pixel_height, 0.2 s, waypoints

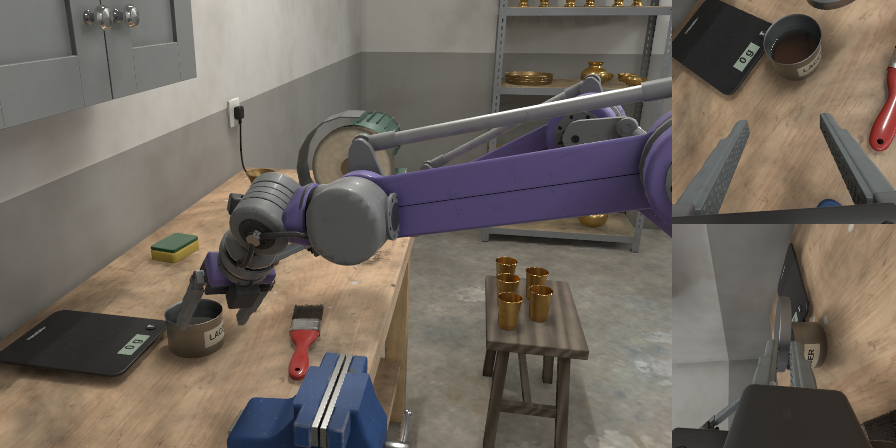R -142 421 1003, -86 26 -44, 23 97 11, 11. L -170 405 754, -40 79 47, 87 17 46, 72. Camera 528, 0 34 94, 100 1 0

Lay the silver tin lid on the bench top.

R264266077501500498496 L213317122500501500500
